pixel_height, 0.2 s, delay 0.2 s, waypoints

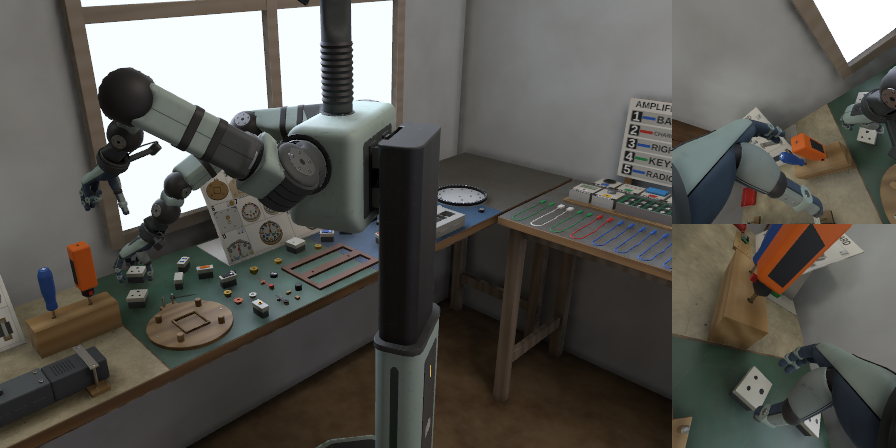R -531 723 1340, 0 100 -1, -100 -1 -2, 57, tips 13 4 105, 20 74 105, 5 75 105, -9 34 55. L -512 475 1203, 0 100 0, 92 0 -38, 81, tips 13 11 103, 20 -89 104, 5 -89 105, -8 -34 56. Base. Camera 800, -1 40 92, 100 2 0

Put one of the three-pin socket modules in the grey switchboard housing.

R136285056500500500501t500500500i499500500m500500500r501499501 L106207325500500500500t500500500i500500500m500500500r500500500 B500501500
